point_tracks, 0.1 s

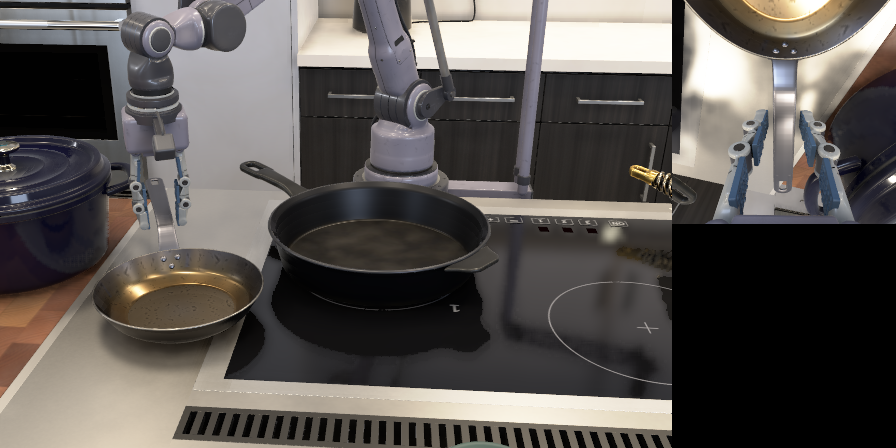R -232 -16 1044, -3 88 47, -95 11 -28, 36. Camera 479, 0 -91 -41
0: (154.3, 126.7, 0.987)
1: (182.2, 208.7, 1.051)
2: (139.9, 213.3, 1.036)

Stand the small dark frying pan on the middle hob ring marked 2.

0: (154.0, 132.7, 0.990)
1: (181.9, 214.1, 1.055)
2: (139.8, 218.8, 1.039)
